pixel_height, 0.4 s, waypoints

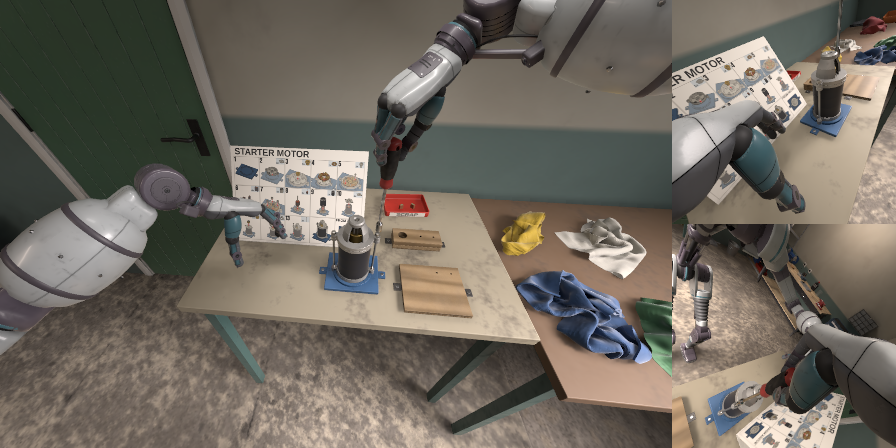R 105 222 427, -14 98 11, -87 -7 -49, 12, tips 22 36 153, 23 81 154, 9 56 79. L -198 483 432, 23 95 -20, -65 0 -76, 111, tips 21 8 153, 34 -123 155, 9 -124 154. Base. Camera 609, 0 69 73, 100 0 0

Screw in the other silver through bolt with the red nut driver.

R391158377500500500488t504542482i508459481m500500500 L259244126500500499501t500499500i500500500m500500500 B500500500
